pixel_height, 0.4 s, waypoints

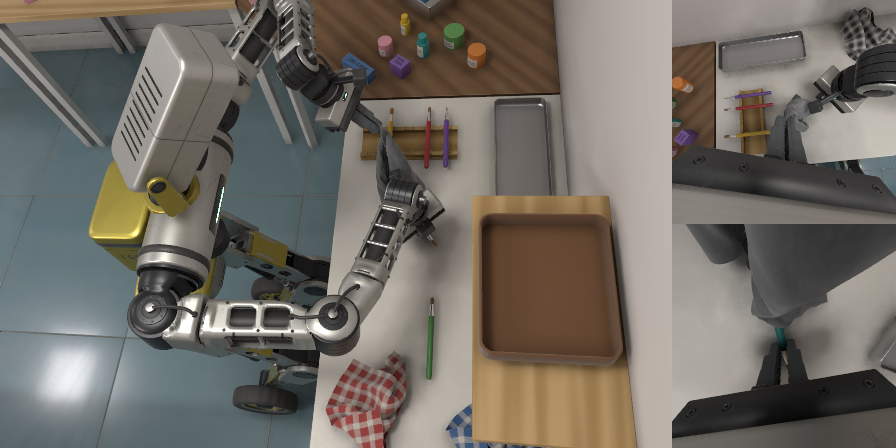R -15 1199 594, 15 98 12, 83 -19 52, 10. L -96 974 725, 55 83 -6, -39 19 -90, 2. Base. Camera 1222, -15 88 46, 98 17 0

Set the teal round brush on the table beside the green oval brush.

R428235033500501500498 L374127241501501502502 B500500500
